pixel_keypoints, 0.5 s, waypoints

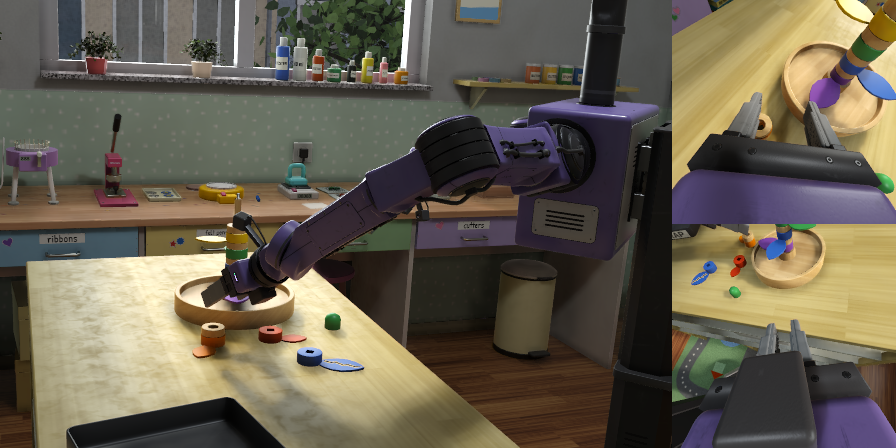R 64 1 1771, -65 65 -40, -65 -21 73, 20. L -193 122 1454, -61 39 69, 71 -12 70, 60. Camera 543, 6 -97 -23

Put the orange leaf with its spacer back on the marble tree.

R564446500 L416597476400625480362637482
